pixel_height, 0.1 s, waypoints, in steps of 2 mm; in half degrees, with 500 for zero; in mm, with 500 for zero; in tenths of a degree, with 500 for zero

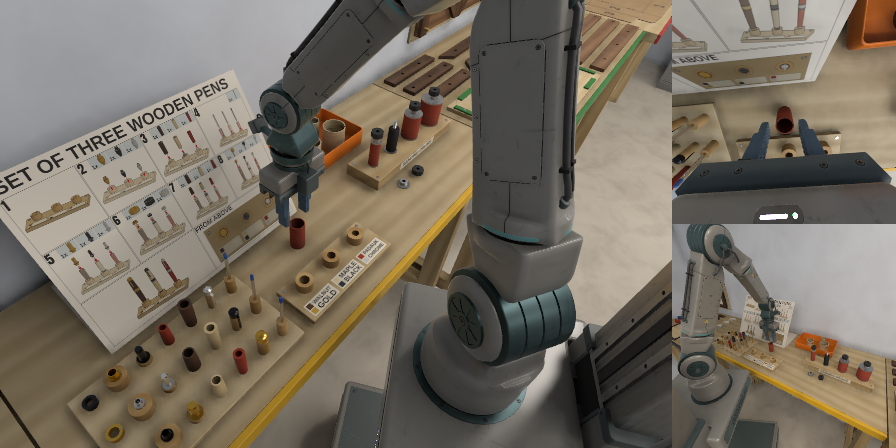R -49 550 537, 0 100 0, 64 0 77, 41. Base. Camera 1495, 4 73 68, 100 -5 0

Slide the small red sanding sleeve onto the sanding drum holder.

R294220460500500499497 B500500500
